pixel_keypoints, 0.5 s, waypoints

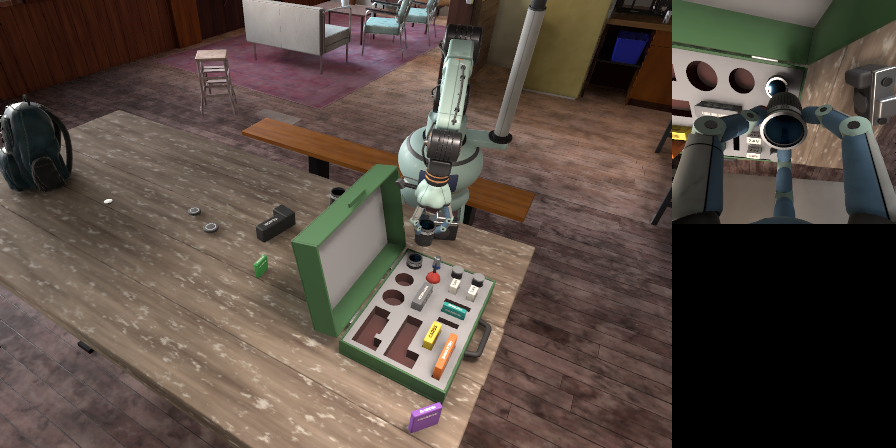R 250 5 1215, -4 77 63, 79 -36 50, 45, tips 0 -30 146, 26 15 146, -27 16 147. Base. Camera 921, 1 -80 -60

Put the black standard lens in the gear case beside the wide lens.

R575495488564553486576542483t500516494i482489492m521487490 B500500500
